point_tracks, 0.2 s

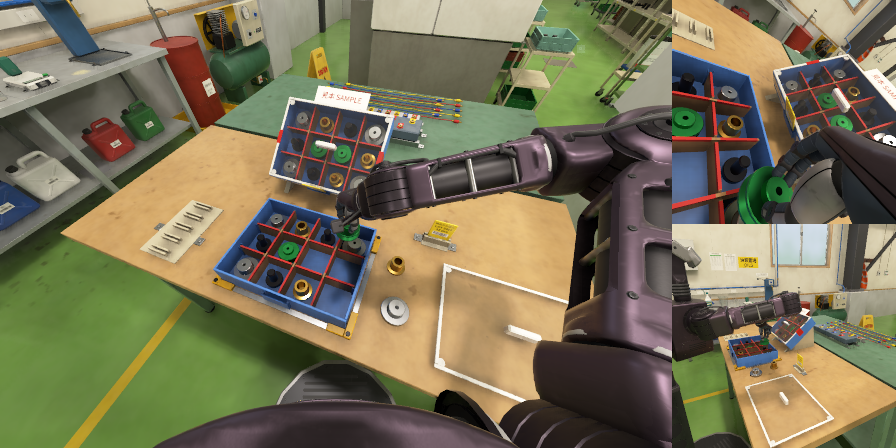R 27 -2 503, 0 61 79, -38 -73 57, 21, tips 12 22 104, 20 56 105, 5 56 105, -8 36 47, -19 35 43. Base. Head 0 52. Camera 527, 0 -62 -79
0: (349.5, 181.7, 0.408)
1: (350.8, 229.1, 0.491)
2: (343.2, 215.8, 0.514)
3: (0.012, 0.022, 0.104)
4: (0.020, 0.056, 0.105)
5: (0.005, 0.056, 0.105)
6: (-0.008, 0.036, 0.047)
7: (-0.019, 0.035, 0.043)
base: (0.000, 0.000, 0.000)
head: (0.000, 0.907)

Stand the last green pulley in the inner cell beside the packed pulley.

0: (321.8, 189.4, 0.393)
1: (327.2, 234.1, 0.480)
2: (321.9, 225.6, 0.494)
3: (0.012, 0.038, 0.099)
4: (0.019, 0.050, 0.103)
5: (0.005, 0.047, 0.102)
6: (-0.008, 0.035, 0.047)
7: (-0.018, 0.035, 0.043)
head: (0.000, 0.905)
